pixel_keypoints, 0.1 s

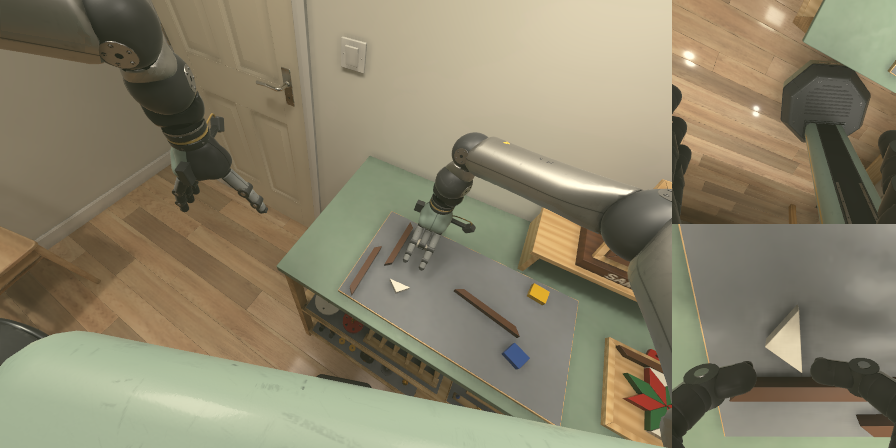R 260 39 796, -1 57 82, -48 72 -50, 33, tips 0 -26 129, 23 102 129, 0 24 131, -23 101 131. L -219 -44 532, 0 58 82, 99 14 -10, 126, tips 0 76 145, 23 -74 147, 0 -74 147, -23 -74 147. Base. Camera 731, 0 -58 -82

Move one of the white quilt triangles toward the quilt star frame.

R598485512t500501500i500500500m500500500r500502498 L363393500 B500500500
